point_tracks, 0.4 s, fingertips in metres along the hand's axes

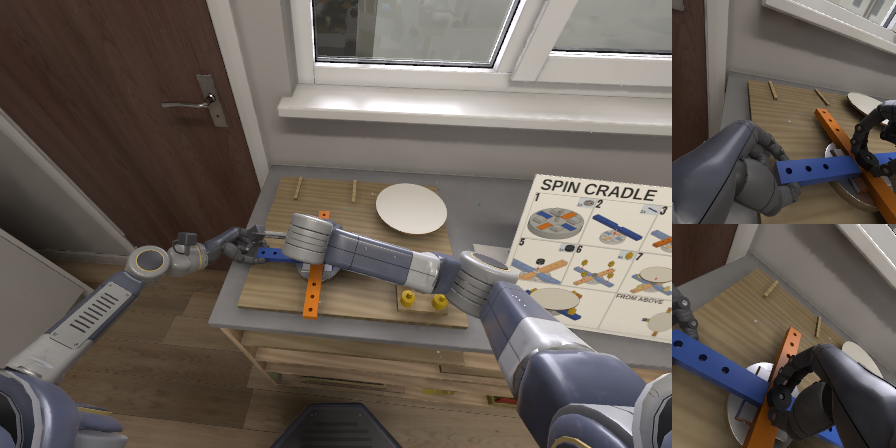R -44 69 644, 0 65 76, 13 -76 64, 23, tips 15 27 124, 24 65 125, 6 66 125, -10 42 56, -22 42 51. L -185 73 665, 80 41 44, -3 76 -65, 13, tips 16 -27 124, 16 -66 125, 6 -45 63, -10 -43 56, -22 -42 51. Base. Head 0 50. Camera 604, 0 -65 -76
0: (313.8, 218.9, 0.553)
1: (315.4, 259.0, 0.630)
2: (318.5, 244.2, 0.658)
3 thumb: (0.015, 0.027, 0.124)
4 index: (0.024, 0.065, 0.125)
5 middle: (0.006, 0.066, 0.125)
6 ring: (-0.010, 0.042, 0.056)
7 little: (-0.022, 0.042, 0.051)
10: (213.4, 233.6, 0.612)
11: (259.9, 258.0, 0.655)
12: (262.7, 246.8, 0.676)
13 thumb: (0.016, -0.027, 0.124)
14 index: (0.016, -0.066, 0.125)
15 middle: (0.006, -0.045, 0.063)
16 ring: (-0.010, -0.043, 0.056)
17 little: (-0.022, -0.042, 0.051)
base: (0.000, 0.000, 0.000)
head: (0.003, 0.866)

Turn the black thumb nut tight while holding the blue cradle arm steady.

0: (313.8, 219.4, 0.552)
1: (319.7, 260.3, 0.629)
2: (314.6, 243.8, 0.660)
3 thumb: (0.014, 0.023, 0.124)
4 index: (0.024, 0.069, 0.126)
5 middle: (0.005, 0.070, 0.125)
6 ring: (-0.010, 0.041, 0.056)
10: (213.6, 233.6, 0.612)
11: (260.7, 255.6, 0.659)
12: (262.3, 249.0, 0.672)
13 thumb: (0.020, -0.047, 0.118)
14 index: (0.019, -0.047, 0.119)
16 ring: (-0.010, -0.044, 0.055)
17 little: (-0.021, -0.041, 0.051)
